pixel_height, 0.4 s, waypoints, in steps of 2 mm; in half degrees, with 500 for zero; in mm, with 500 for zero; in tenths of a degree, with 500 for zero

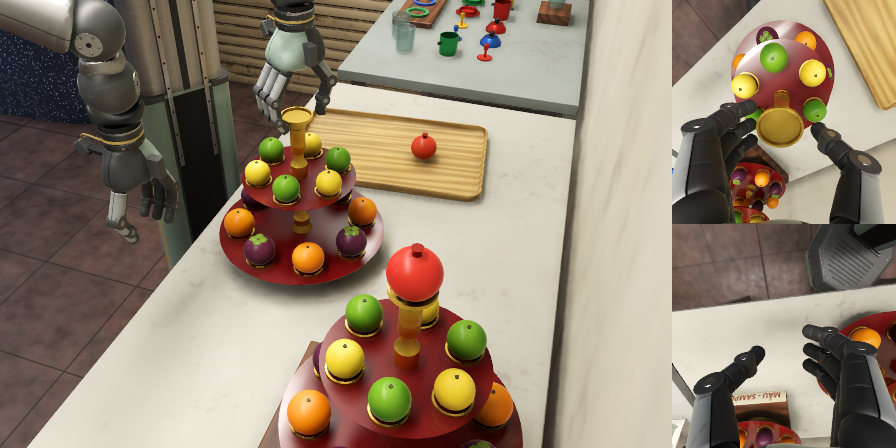R -298 600 744, 0 100 1, 37 -1 93, 44, tips 0 -31 145, 23 29 146, 0 30 146, -23 29 146. L -62 498 905, 0 100 -1, 85 0 52, 63, tips 0 41 145, 23 -39 147, 0 -40 147, -23 -39 147. Base. Camera 1585, 0 63 78, 100 0 0

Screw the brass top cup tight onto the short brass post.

R144221492500500500501t500500500i500500500m500500500r500500500 L297111544500398502501t500500500i500500500m500501500r500500500 B500499500
